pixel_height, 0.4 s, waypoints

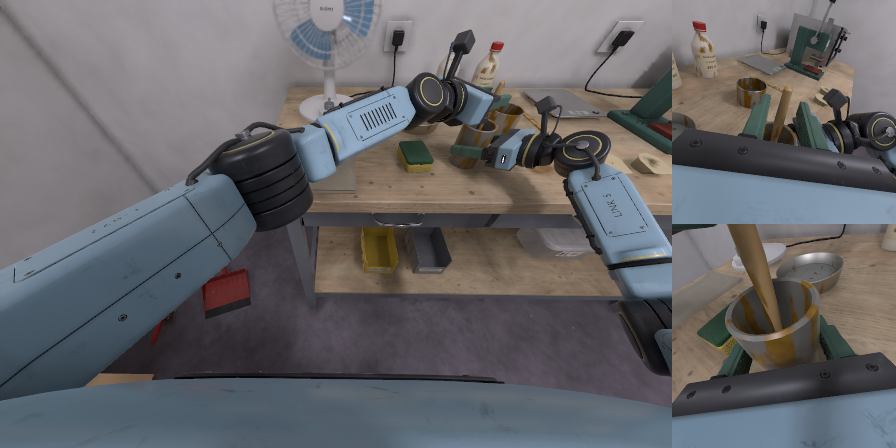R 322 308 509, -62 31 72, 75 0 66, 72. L 326 193 495, 90 11 43, 43 0 -90, 35. Camera 354, 0 78 63, 100 0 0

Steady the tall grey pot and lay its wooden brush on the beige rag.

R462143046500500500490 L493095161
